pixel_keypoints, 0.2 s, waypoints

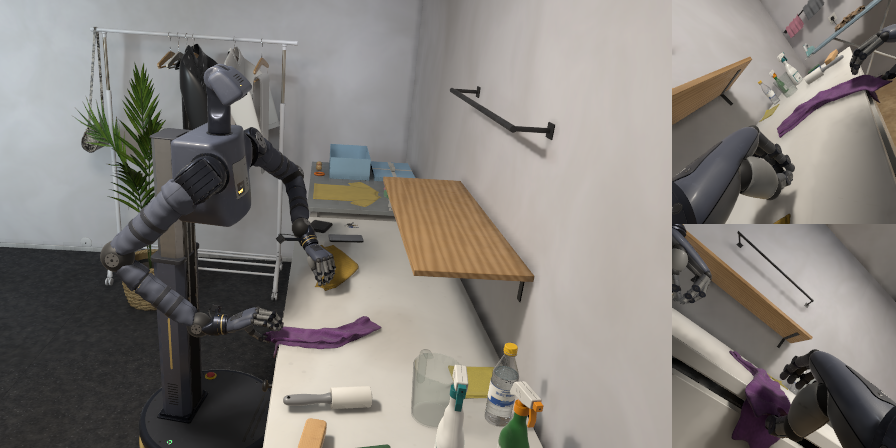R -192 326 1724, 81 56 21, 59 -76 -28, 54, tips 15 12 125, 21 80 126, 4 82 126, -13 80 122, -27 80 110. L -54 202 1978, 15 99 2, -52 6 85, 0, tips 14 -41 123, 21 -50 125, 4 -50 125, -13 -51 122, -28 -53 109. Base. Camera 1042, 6 -93 -35

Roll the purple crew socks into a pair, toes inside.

R404626500431669499442646501t500503500i500496500m500495500r500495500l499509499 L478534501481585503486585498t501499499i500502500m500501500r500500500l500500500 B500500500
